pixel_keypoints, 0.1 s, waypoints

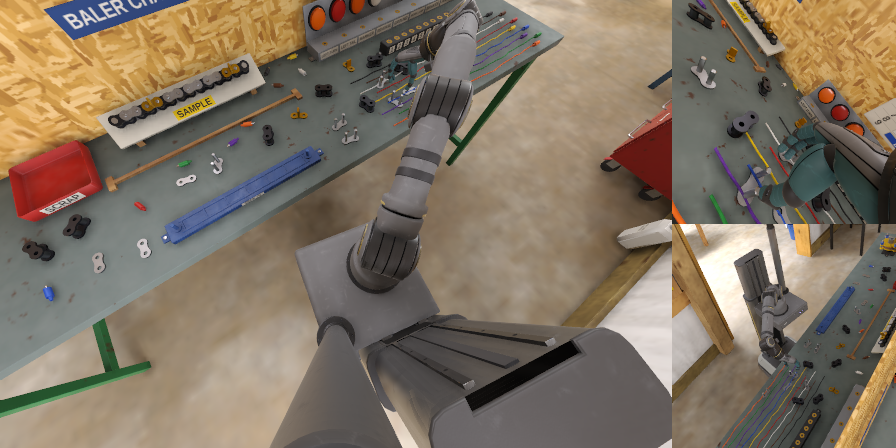R 202 -448 709, 0 36 93, -75 -62 24, 46, tips 13 10 104, 20 69 105, 5 69 105. Base. Camera 579, 0 -36 -93

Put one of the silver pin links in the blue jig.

R573230517571300513552284516t500500500i500500500m500500500
